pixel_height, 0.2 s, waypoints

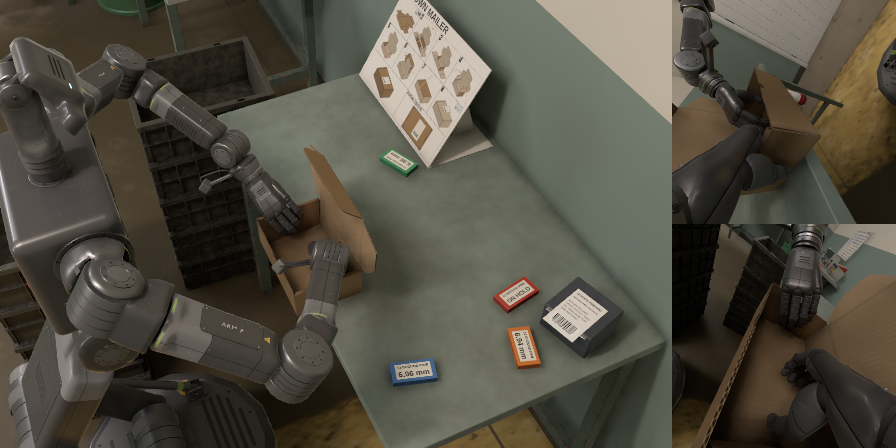R -75 1398 1051, 2 100 0, -16 0 99, 56, tips 15 14 124, 21 86 125, 4 83 125, -12 83 122, -27 86 109. L -161 1388 1208, 42 89 18, -41 1 91, 12, tips 13 -49 124, 21 -76 125, 4 -75 124, -12 -75 121, -28 -75 109. Base. Camera 1415, -2 76 65, 100 3 0

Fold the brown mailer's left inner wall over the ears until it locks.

R320279008499500500501t501498501i500497500m500499500r500499500l500499500 L285222022505500502488t503492497i500502500m500503499r500501500l500500500
